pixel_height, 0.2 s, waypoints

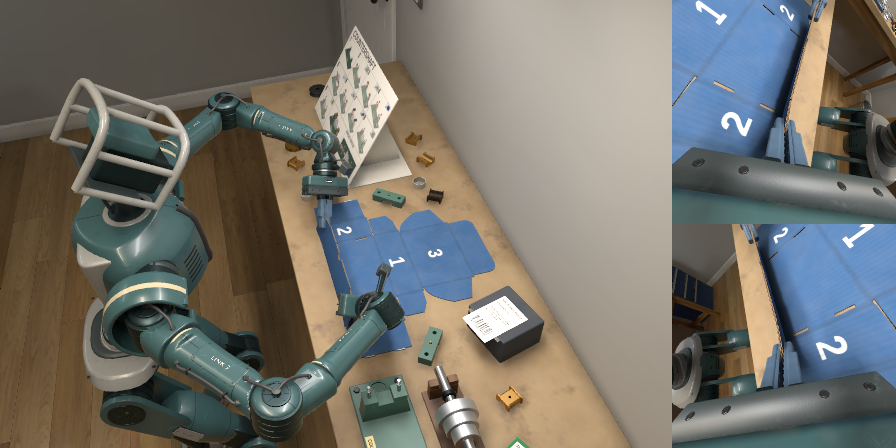R -49 1157 928, -36 69 63, 92 39 11, 3. L -108 1156 1196, -5 68 -73, -88 -38 -29, 3. Base. Camera 1203, -5 69 72, 100 7 0

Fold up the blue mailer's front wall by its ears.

R349308038486465467498 L324224039527534475497
